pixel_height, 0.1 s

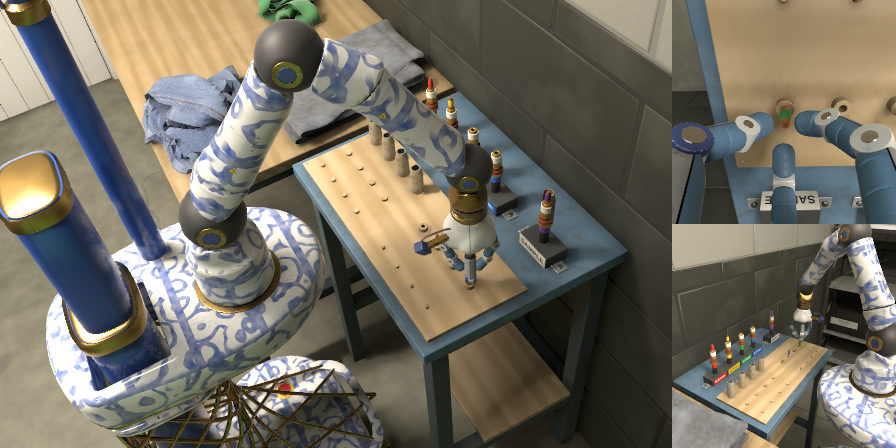R 87 1046 806, 0 100 1, 8 -1 100, 20, tips 0 -18 146, 16 9 147, -15 9 146. Base. Camera 1101, -11 74 67, 99 14 0

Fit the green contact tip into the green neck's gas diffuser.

R469268051500500500501t500500500i499500500m500500500 B500500500
